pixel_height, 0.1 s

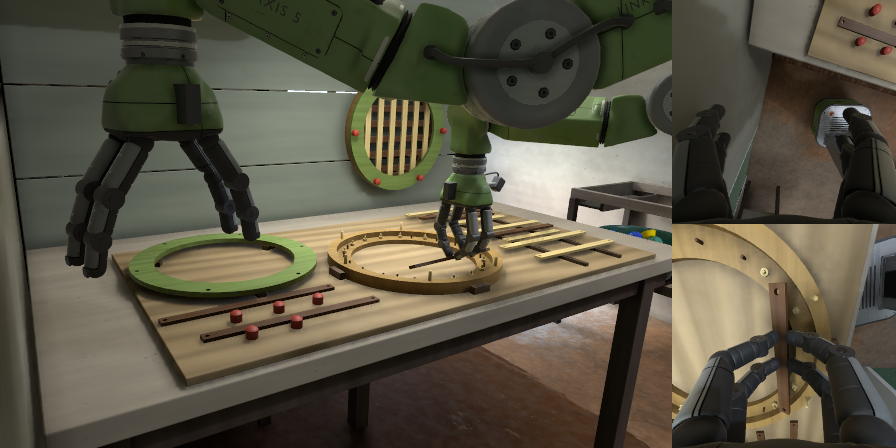R 244 287 918, 1 100 0, 53 0 -85, 4, tips 18 -11 145, 18 9 144, -18 9 145, -18 -13 146. L -144 133 441, 0 100 0, 70 0 72, 126, tips 18 74 147, 18 -74 147, -18 -74 147, -18 74 147. Base. Camera 350, 1 25 97, 100 -3 0

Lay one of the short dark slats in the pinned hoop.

R460256051500500501496t500514493i500487494m500486494r500525486 L171237218500500500500
